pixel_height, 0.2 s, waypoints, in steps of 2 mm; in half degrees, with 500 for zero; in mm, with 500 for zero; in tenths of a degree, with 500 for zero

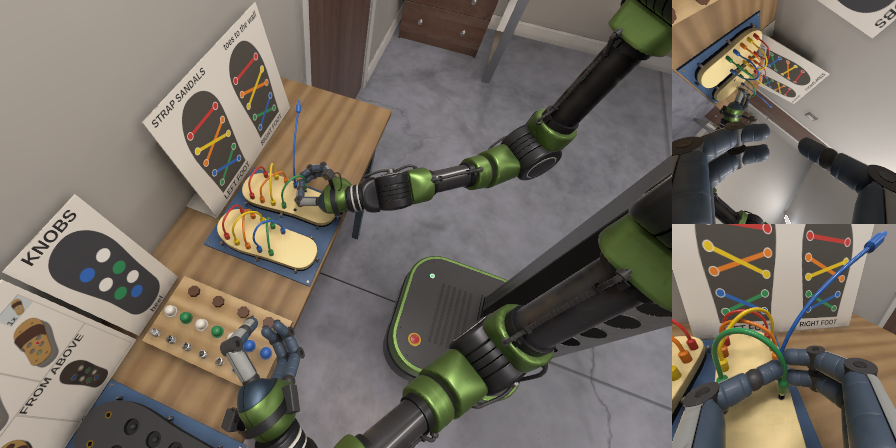R -64 694 515, -74 27 62, 59 -17 79, 0, tips 0 -9 130, 12 7 131, -12 9 131. L -93 521 129, -20 13 97, -55 -83 0, 27, tips 0 22 129, 12 -22 130, -12 -21 130. Base. Camera 1586, 3 87 49, 100 -3 0

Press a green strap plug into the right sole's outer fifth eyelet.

R300179444499500499499t500505497i500497499m500496498 L261319532500500500501t500500500i500500500m500501500 B500500500
